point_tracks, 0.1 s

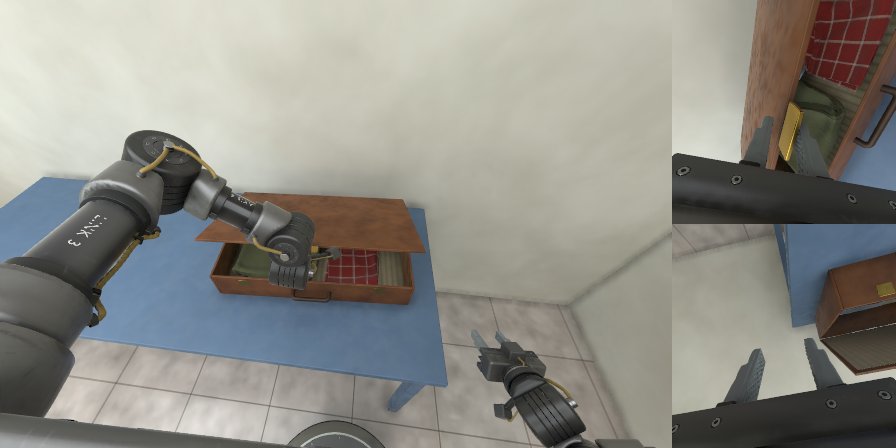R 369 274 660, 6 -23 97, -100 -6 5, 48. L -81 64 752, 5 -13 99, -5 99 13, 27. Base. Head 5 48. Camera 881, 0 -67 -74
0: (515.9, 373.5, 0.543)
1: (501.0, 336.8, 0.658)
2: (472.4, 334.7, 0.661)
10: (297.7, 257.2, 0.633)
11: (305.4, 254.5, 0.755)
12: (306.0, 238.0, 0.749)
base: (0.000, 0.000, 0.000)
head: (0.088, 0.839)

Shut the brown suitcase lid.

0: (516.0, 373.6, 0.543)
1: (501.1, 336.9, 0.658)
2: (472.5, 334.8, 0.661)
10: (297.7, 266.0, 0.644)
11: (305.6, 261.1, 0.766)
12: (306.0, 245.1, 0.759)
